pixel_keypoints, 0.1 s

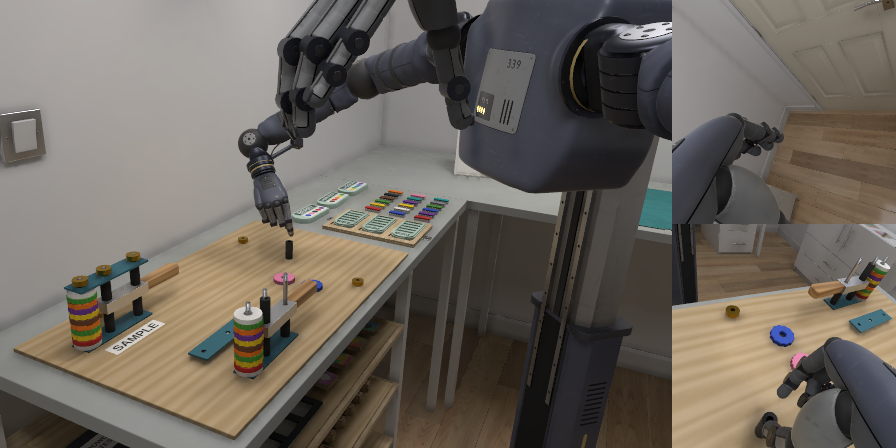R -112 9 1357, 26 89 38, 22 33 -92, 13, tips 15 27 124, 15 67 125, 6 43 74, -10 40 66, -21 39 60. L 30 -74 378, -4 94 35, 95 -7 29, 96, tips 15 12 123, 21 -106 124, 4 -106 125, -13 -107 122, -28 -104 102. Camera 1423, 4 -94 -35

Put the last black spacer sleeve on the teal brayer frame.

R437444504451508504453515504t500500500i499499500m500500500r500500500l500500500 L558091499
